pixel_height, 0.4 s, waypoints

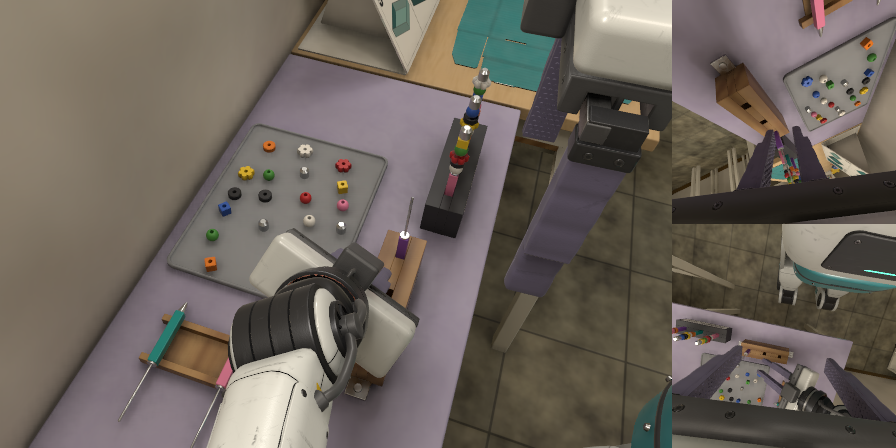R 143 291 255, 0 100 0, -27 0 -96, 128. L 44 505 330, 24 70 67, -82 -23 53, 28. Base. Camera 605, 2 79 61, 100 -3 0

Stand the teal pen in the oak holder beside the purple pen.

R535189313500500500500 L295298090523568567500 B499500500
